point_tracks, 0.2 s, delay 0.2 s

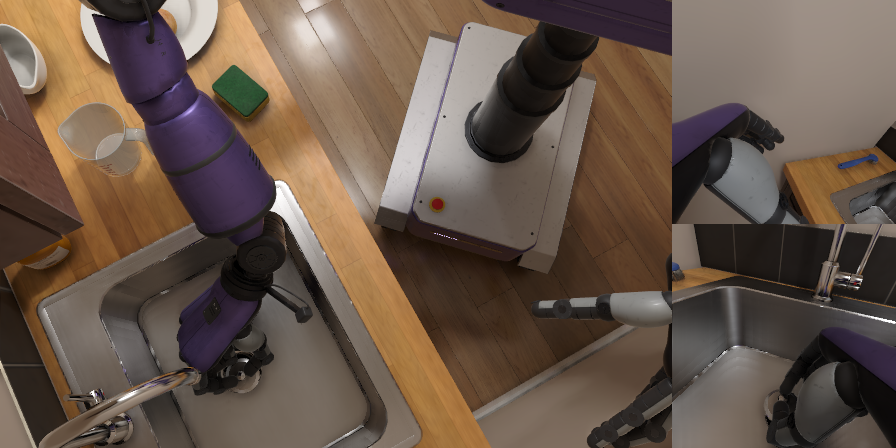R -186 301 1241, 19 61 77, -86 48 -17, 3, tips 29 60 195, 31 101 198, 11 76 118, -17 71 105, -37 71 95. L 353 219 934, -74 41 53, -36 -91 20, 168, tips 26 18 216, 37 -182 218, 7 -183 219, -22 -184 213, -49 -181 180. Camera 1311, 0 -22 -98
0: (220.3, 347.9, 1.149)
1: (245.4, 373.0, 1.243)
2: (235.3, 379.0, 1.239)
3: (0.029, 0.060, 0.195)
4: (0.031, 0.101, 0.198)
5: (0.011, 0.076, 0.118)
6: (-0.017, 0.071, 0.105)
7: (-0.037, 0.071, 0.095)
10: (655.3, 346.1, 0.870)
11: (546.3, 311.2, 0.953)
12: (601.6, 432.7, 0.915)
13: (0.026, 0.018, 0.216)
14: (0.037, -0.182, 0.218)
15: (0.007, -0.183, 0.219)
16: (-0.022, -0.184, 0.213)
17: (-0.049, -0.181, 0.180)

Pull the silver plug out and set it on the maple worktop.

0: (217.3, 347.5, 1.116)
1: (242.9, 373.5, 1.210)
2: (233.6, 379.0, 1.207)
3: (0.030, 0.066, 0.193)
4: (0.032, 0.095, 0.195)
5: (0.011, 0.077, 0.111)
6: (-0.018, 0.073, 0.099)
7: (-0.037, 0.072, 0.090)
10: (655.4, 345.9, 0.870)
11: (546.4, 311.1, 0.953)
12: (601.8, 432.6, 0.915)
